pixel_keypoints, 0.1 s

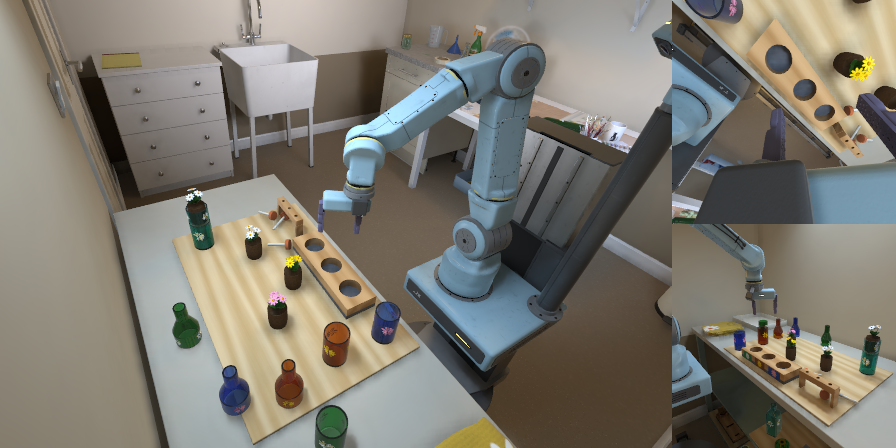R 42 10 851, -9 85 52, -100 -5 -8, 72. Base. Camera 762, 6 -78 -62

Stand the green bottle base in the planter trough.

R523460460537534455497528460 B500500500
